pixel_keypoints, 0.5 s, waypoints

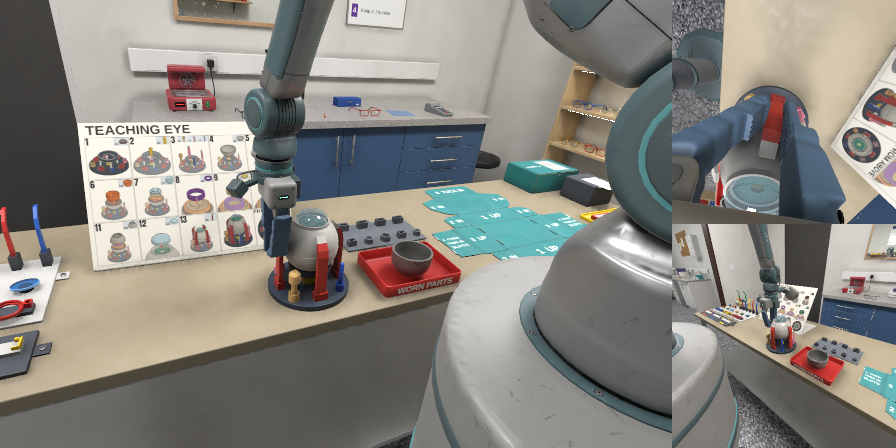R -119 41 732, -8 89 45, -40 -44 80, 19. Base. Camera 481, 8 -89 -46

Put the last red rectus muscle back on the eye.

R437441499441539492433520505 B500500500
